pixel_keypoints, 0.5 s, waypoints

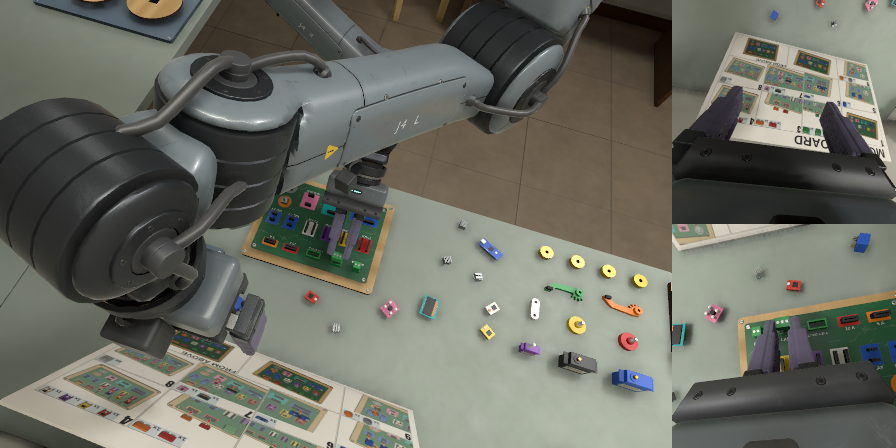R 7 41 711, -26 91 31, -95 -30 6, 16. L -122 83 372, -8 45 89, 95 30 -6, 94. Base. Camera 703, 8 -45 -89

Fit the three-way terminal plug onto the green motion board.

R523435520508538509497533507 L320568501 B500500500
